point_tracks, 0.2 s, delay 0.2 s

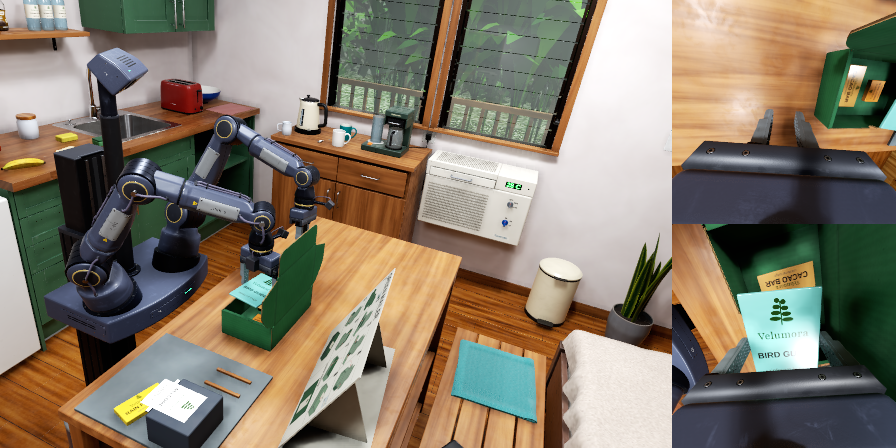R -218 180 1339, -11 89 44, 84 32 -44, 99. L -116 62 1570, -10 96 26, -37 21 -90, 30. Base. Camera 899, 10 -89 -44
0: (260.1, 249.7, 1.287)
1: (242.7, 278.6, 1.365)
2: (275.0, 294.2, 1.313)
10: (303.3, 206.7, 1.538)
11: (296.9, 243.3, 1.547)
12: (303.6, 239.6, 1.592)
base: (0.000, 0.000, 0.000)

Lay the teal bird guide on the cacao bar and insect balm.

0: (270.6, 259.8, 1.329)
1: (253.1, 289.0, 1.400)
2: (285.2, 300.5, 1.365)
10: (303.3, 206.7, 1.538)
11: (296.9, 243.3, 1.547)
12: (303.5, 239.6, 1.592)
